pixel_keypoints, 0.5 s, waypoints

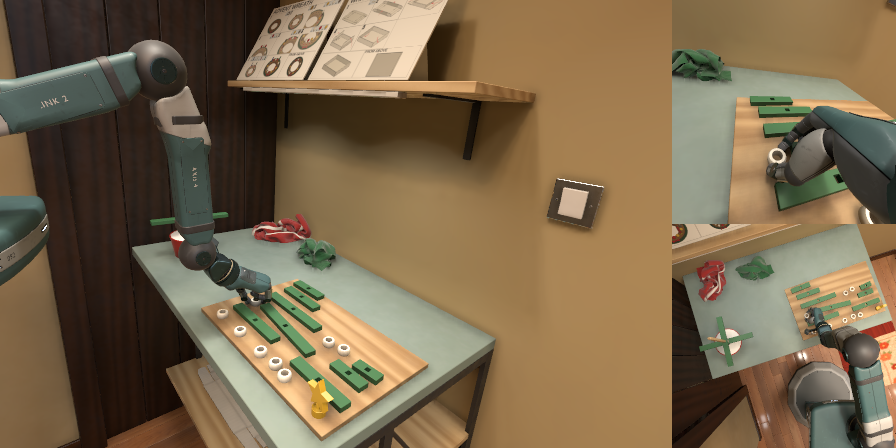R -208 197 952, -12 69 71, 99 4 13, 13, tips 15 27 125, 15 65 126, 6 44 74. Base. Camera 520, 8 -95 -30

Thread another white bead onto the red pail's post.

R417557496414599497423599496t501512497i501489496m500500495 B500500500
